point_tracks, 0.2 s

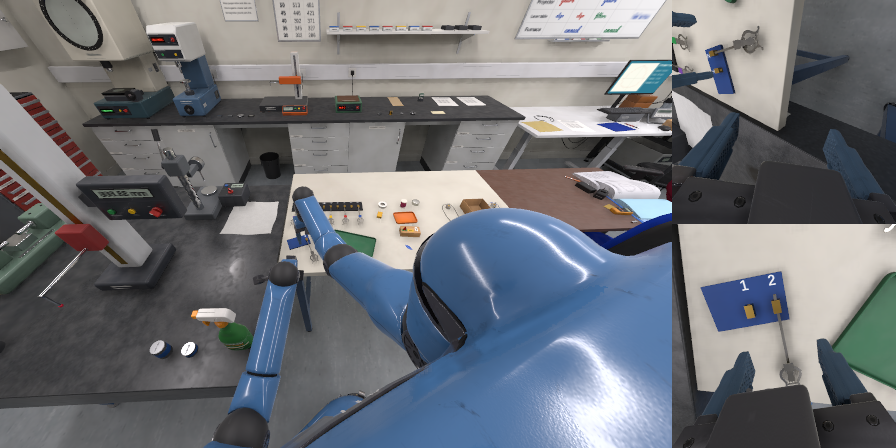R -118 60 966, 0 71 71, 93 -27 26, 70. L -159 182 806, -10 21 97, -3 98 -21, 94. Camera 794, 0 -71 -70
0: (305.0, 216.6, 0.881)
1: (297.5, 239.8, 0.954)
2: (317.6, 233.9, 0.978)
10: (287.3, 274.0, 0.689)
11: (289.7, 290.0, 0.794)
12: (291.9, 257.6, 0.818)

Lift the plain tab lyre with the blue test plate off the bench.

0: (305.4, 219.7, 0.893)
1: (302.5, 241.0, 0.972)
2: (313.5, 237.7, 0.985)
10: (287.3, 274.1, 0.690)
11: (289.7, 290.1, 0.794)
12: (291.9, 257.6, 0.818)
